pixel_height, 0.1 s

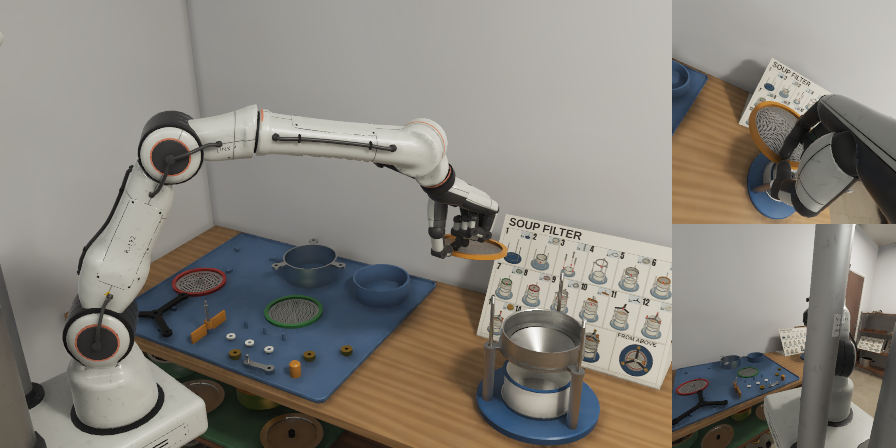R 202 696 1319, -3 100 -2, 75 4 66, 0, tips 23 52 155, 27 76 157, 9 64 89, -15 61 80, -31 59 72. Base. Camera 1036, -2 42 91, 100 4 0

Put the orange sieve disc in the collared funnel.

R477263335500500499501t506520490i503481488m500499501r500500500l501500500 B500500500
